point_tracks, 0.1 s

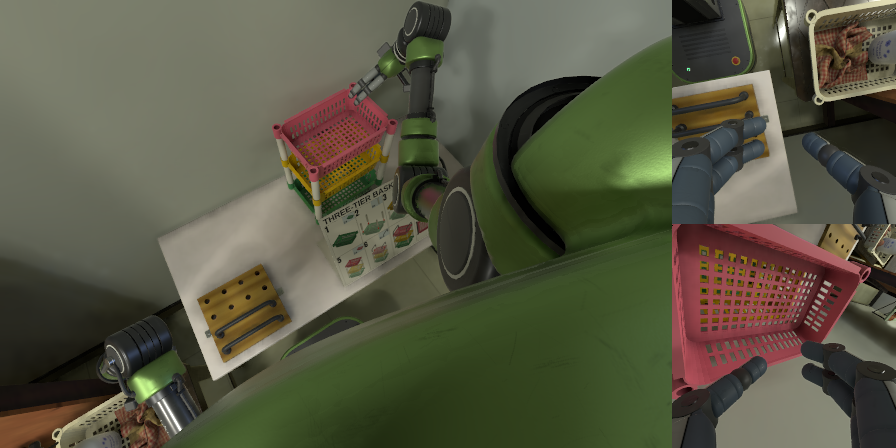R 62 -347 810, -68 45 58, -36 49 -80, 31, tips 0 -24 145, 12 24 147, -12 23 147. L -409 318 679, -8 46 88, -96 22 -20, 33, tips 0 25 145, 12 -24 146, -12 -25 146. Base. Camera 1029, 0 -41 -91
0: (393.1, 60.6, 0.740)
1: (360.6, 93.2, 0.830)
2: (355.1, 95.9, 0.790)
3: (0.000, -0.024, 0.145)
4: (0.012, 0.024, 0.147)
5: (-0.012, 0.023, 0.147)
10: (126.0, 360.7, 0.573)
11: (142.0, 367.1, 0.674)
12: (167.0, 359.9, 0.684)
13: (0.000, 0.025, 0.145)
14: (0.012, -0.024, 0.146)
15: (-0.012, -0.025, 0.146)
base: (0.000, 0.000, 0.000)

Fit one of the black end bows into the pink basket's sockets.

0: (371.3, 68.2, 0.719)
1: (341.3, 102.8, 0.808)
2: (336.4, 107.5, 0.767)
3: (0.000, -0.025, 0.146)
5: (-0.012, 0.024, 0.147)
10: (126.0, 360.6, 0.573)
11: (142.0, 367.0, 0.674)
12: (167.0, 359.8, 0.684)
14: (0.012, -0.025, 0.146)
